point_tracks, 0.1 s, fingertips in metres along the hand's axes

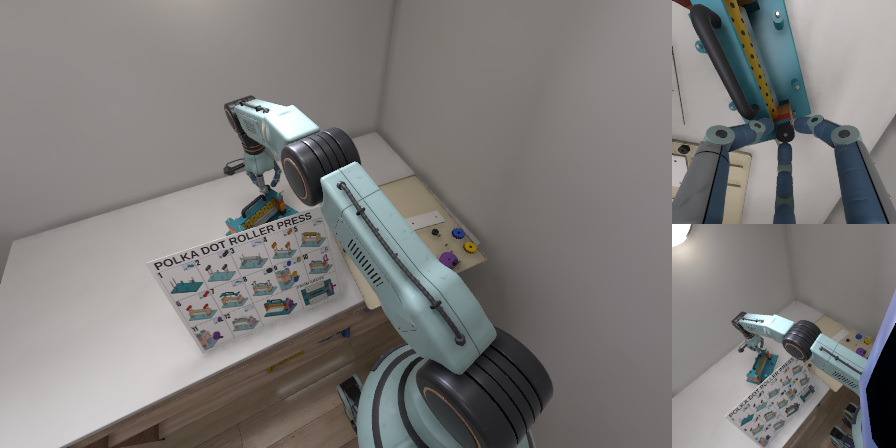R -225 -122 843, 0 59 81, -11 -80 58, 28, tips 0 -22 146, 20 10 146, -18 12 146. Base. Head -26 54. Camera 732, 0 -58 -81
0: (256.7, 156.1, 0.746)
1: (265.3, 190.9, 0.829)
2: (266.1, 180.2, 0.857)
3 thumb: (0.000, -0.022, 0.146)
4 index: (0.020, 0.010, 0.146)
5 middle: (-0.018, 0.012, 0.146)
base: (0.000, 0.000, 0.000)
head: (-0.452, 0.948)

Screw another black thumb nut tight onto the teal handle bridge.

0: (256.4, 154.7, 0.742)
1: (265.1, 189.8, 0.825)
2: (265.9, 179.1, 0.853)
3 thumb: (0.000, -0.021, 0.146)
4 index: (0.020, 0.011, 0.146)
5 middle: (-0.019, 0.012, 0.146)
